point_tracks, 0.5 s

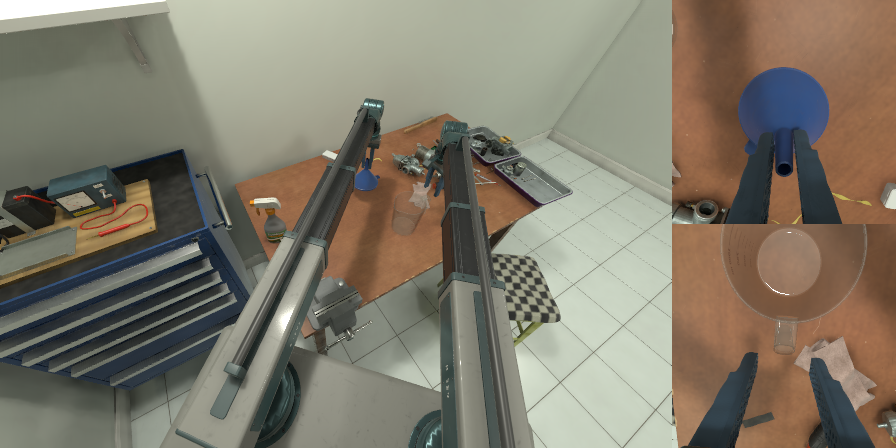R 361 -132 998, 0 62 78, -47 -69 55, 45. L 126 -241 1085, 0 62 78, -96 -22 17, 17. Camera 1608, 0 -63 -78
0: (440.7, 162.3, 0.904)
1: (436.7, 193.3, 0.980)
2: (425.2, 182.7, 1.016)
10: (368.6, 138.7, 0.991)
11: (361.3, 163.4, 1.089)
12: (370.1, 165.0, 1.082)

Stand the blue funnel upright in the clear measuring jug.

0: (443.1, 165.4, 0.891)
1: (432.3, 195.6, 0.973)
2: (422.3, 183.1, 1.003)
10: (358.9, 136.3, 0.998)
11: (358.3, 162.5, 1.091)
12: (365.3, 162.7, 1.082)
